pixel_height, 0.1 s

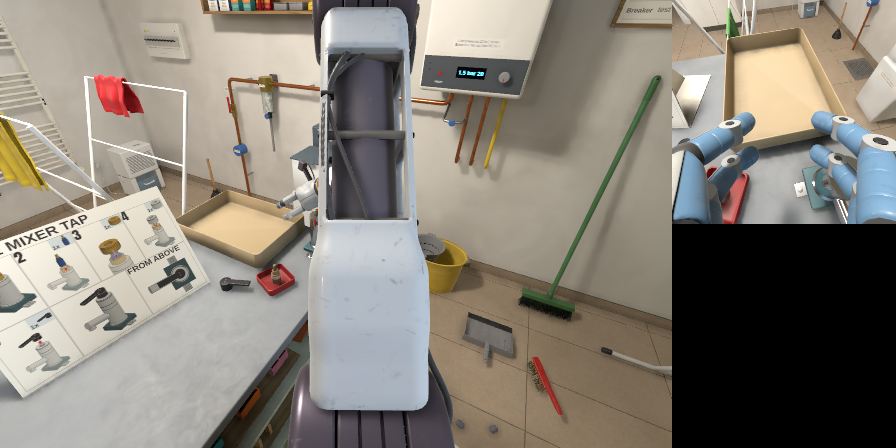R -124 457 754, -61 63 48, 63 2 78, 52, tips 19 -34 147, 18 34 147, -18 33 147, -18 -34 147. Camera 643, 0 57 82, 100 0 0

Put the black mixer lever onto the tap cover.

R275216171500491500502t500500500i500501500m500501500r500499500
